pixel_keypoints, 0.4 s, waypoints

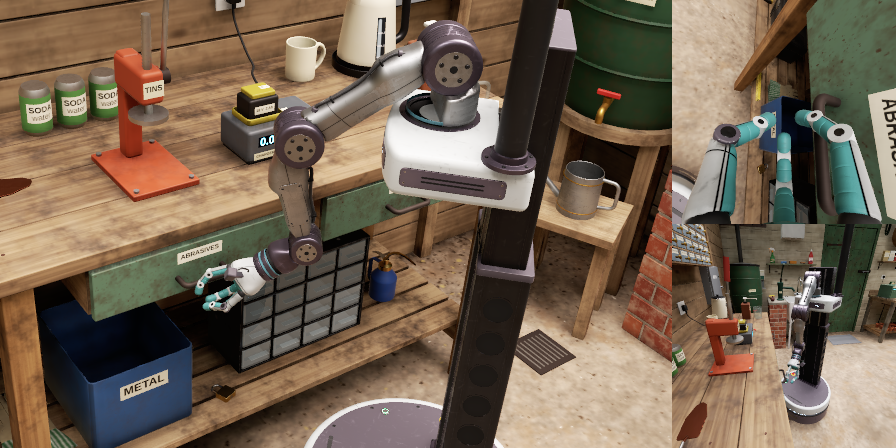R -252 146 1860, -85 48 23, -23 -72 66, 22, tips 0 -17 123, 17 10 124, -14 8 123. Camera 1865, 8 -84 -54

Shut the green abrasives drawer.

R419565503370621502367593504t500500500i504502501m500500500
